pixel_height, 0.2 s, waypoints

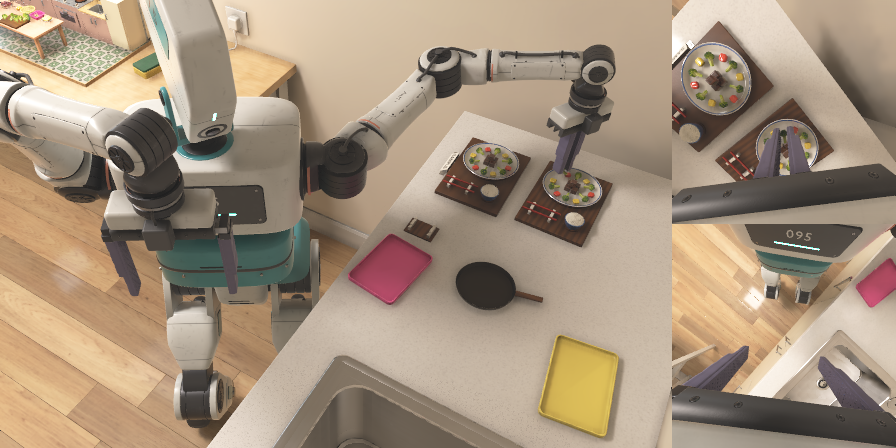R -219 713 551, 0 100 0, 100 0 2, 128. L 503 940 1057, 0 100 0, 89 0 45, 12. Base. Camera 991, 0 73 68, 100 0 0

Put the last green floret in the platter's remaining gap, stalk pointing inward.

R183283278 L562165050500500500498 B500500500
